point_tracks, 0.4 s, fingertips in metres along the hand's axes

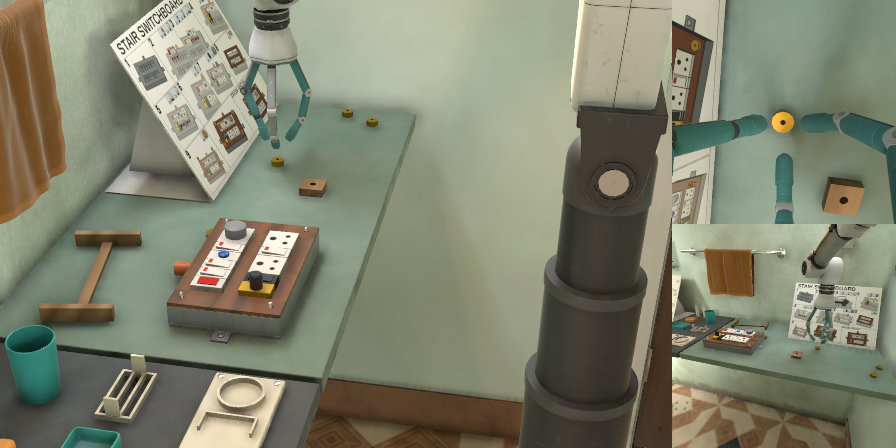R -103 -153 1742, 1 87 49, 84 26 -48, 32, tips 0 -23 199, 20 11 200, -19 11 199. Base. Camera 779, -1 -87 -49
0: (273.2, 71.5, 1.683)
1: (264.2, 133.1, 1.754)
2: (288.2, 139.4, 1.730)
3 thumb: (0.000, -0.023, 0.199)
4 index: (0.020, 0.011, 0.200)
5 middle: (-0.019, 0.011, 0.199)
base: (0.000, 0.000, 0.000)

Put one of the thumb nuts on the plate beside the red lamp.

0: (273.6, 93.5, 1.702)
1: (264.3, 153.4, 1.773)
2: (288.4, 160.1, 1.748)
3 thumb: (0.000, -0.023, 0.200)
